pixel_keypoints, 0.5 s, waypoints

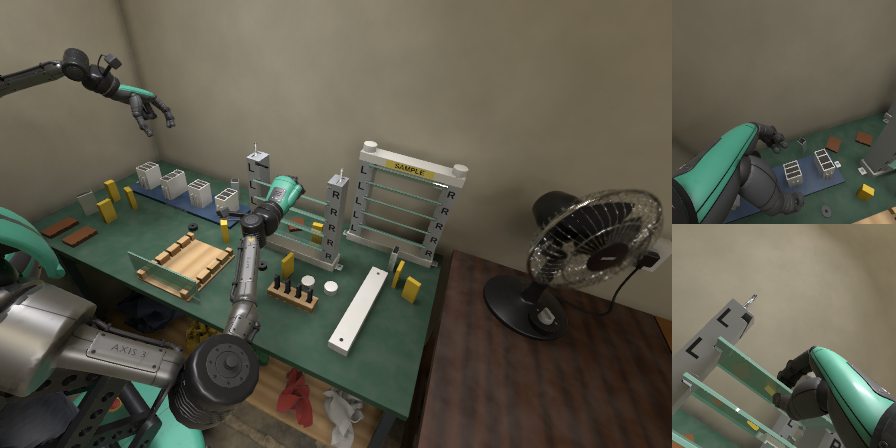R -122 -87 881, 24 0 97, 25 -97 -6, 3, tips 15 37 125, 24 56 125, 7 54 126, -10 43 56, -22 42 51. L -516 -283 927, 33 82 46, -33 56 -76, 65, tips 15 -6 124, 24 -86 125, 6 -87 125, -10 -41 66, -22 -39 59. Base. Camera 721, 10 -78 -62

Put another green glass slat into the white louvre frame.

R437445501454462502457442501t500493500i500508500m500510500r500497505l500499504 L299292500312363497336347504t500500500i500499500m500499500r500500500l501500500 B500500500
